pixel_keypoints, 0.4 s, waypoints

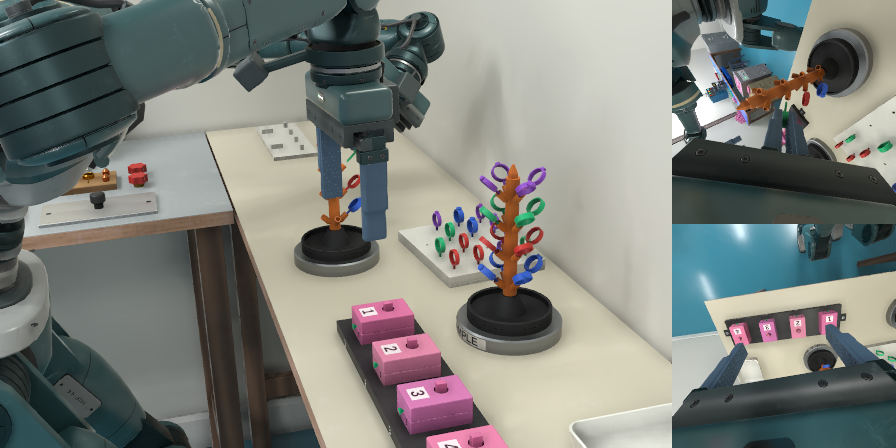R 15 -18 821, 5 93 37, -31 -34 89, 110. L 36 -110 1210, -44 80 -40, 70 59 41, 7. Base. Camera 515, -5 -93 -37

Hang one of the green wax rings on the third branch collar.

L559290501528391500519377502 B500500500
